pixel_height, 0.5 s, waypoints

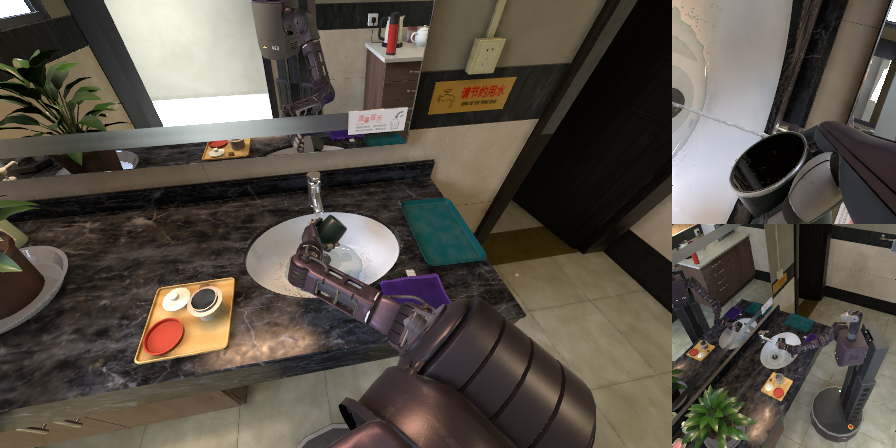R -27 587 509, 65 46 60, -66 -5 75, 66, tips 13 1 105, 17 79 105, 3 79 105, -10 78 102, -24 77 91. Base. Head -44 46. Camera 638, 0 72 69, 100 0 0

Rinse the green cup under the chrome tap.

R325235050503509524485t499529499i500483500m500491499r501493500 B500500500 E500500
